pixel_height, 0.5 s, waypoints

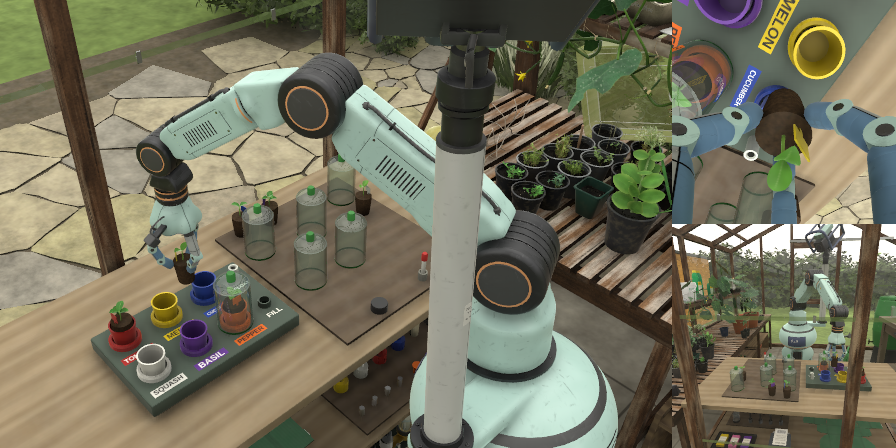R -292 909 1079, 1 100 0, -68 1 73, 36, tips 0 -26 146, 22 12 146, -23 13 146. Base. Camera 1076, 1 60 80, 100 -1 0

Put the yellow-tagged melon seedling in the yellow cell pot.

R157273152500501501485t500505499i494496498m507497498
